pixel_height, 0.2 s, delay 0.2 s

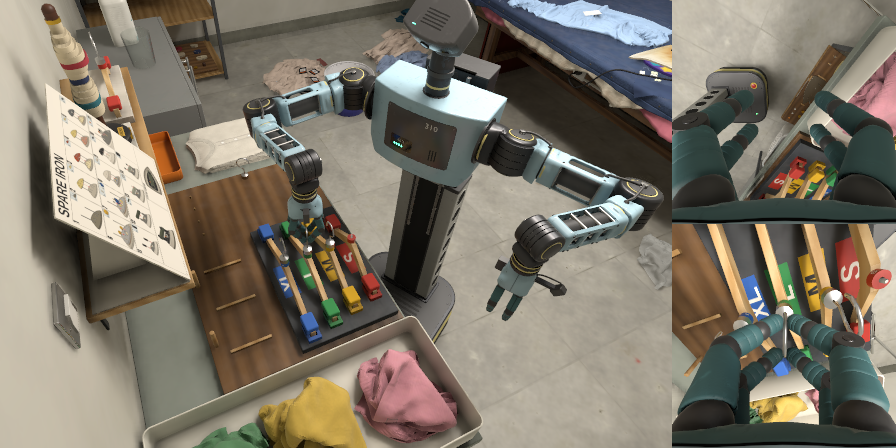R -61 876 747, 0 100 -2, 99 0 12, 1, tips 19 -7 131, 19 10 131, -19 9 131, -19 -8 131. L 396 862 542, 0 100 0, -59 0 -81, 54, tips 18 35 131, 19 -35 131, -19 -34 131, -19 35 131. Base. Camera 1091, 1 75 66, 100 -2 0

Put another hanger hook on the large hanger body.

R305226237502448500508t500495500i500504500m500504500r500496500 L503299229500500500501i500499500m500500500r500500499 B500500500
